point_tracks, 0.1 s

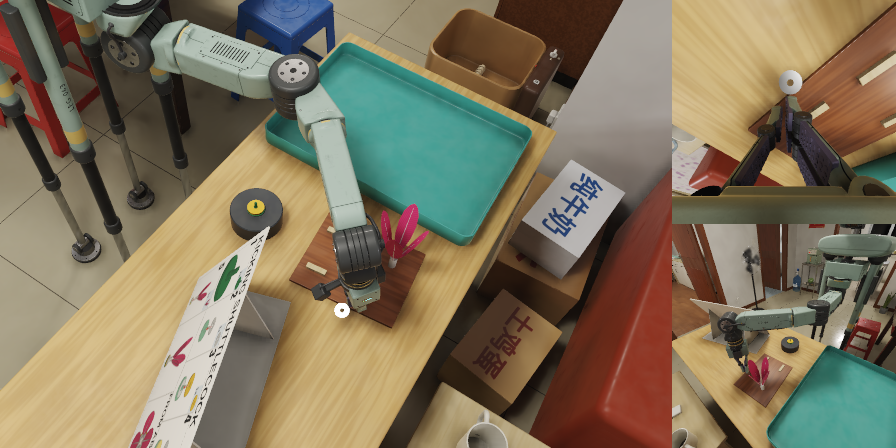R 46 153 1190, 5 46 89, -36 -82 45, 4. Base. Camera 1115, 8 -54 -84
0: (357.2, 277.9, 1.083)
1: (360.8, 306.6, 1.184)
2: (356.2, 295.9, 1.195)
base: (0.000, 0.000, 0.000)

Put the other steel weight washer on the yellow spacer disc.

0: (355.4, 275.4, 1.079)
1: (362.4, 310.0, 1.174)
2: (347.3, 291.8, 1.193)
